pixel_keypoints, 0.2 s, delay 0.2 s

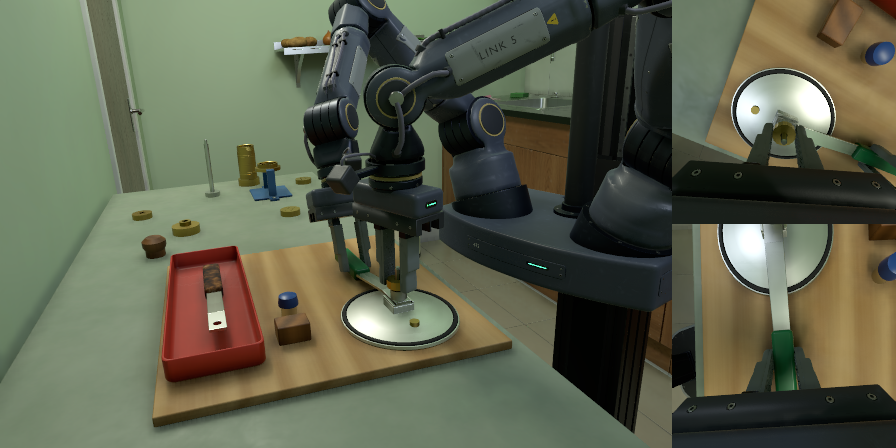R 29 60 802, 17 99 -2, -94 15 -29, 25. L 78 68 643, 6 95 30, -61 -21 76, 27. Base. Camera 332, -6 -95 -30

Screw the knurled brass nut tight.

R505446501524555496512559505 L559441499555567513568593485 B500500500
